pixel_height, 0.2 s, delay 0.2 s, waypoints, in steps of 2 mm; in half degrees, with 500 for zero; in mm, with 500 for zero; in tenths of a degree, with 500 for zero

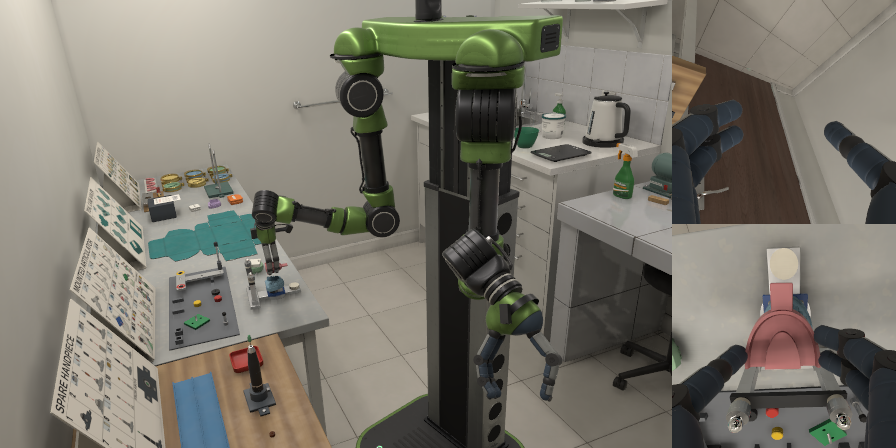R -270 794 1537, 1 100 -1, 31 -1 -95, 56, tips 0 -39 145, 12 32 147, -12 36 147. L 244 611 692, -7 79 -61, 81 -31 -49, 67, tips 0 42 145, 12 -42 147, -12 -41 147. Base. Camera 1705, -3 40 92, 100 8 0

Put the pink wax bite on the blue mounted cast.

R270271444500500500485t500506500i500495500m500495500 L519389547501501500501t500500500i500500500m500500500
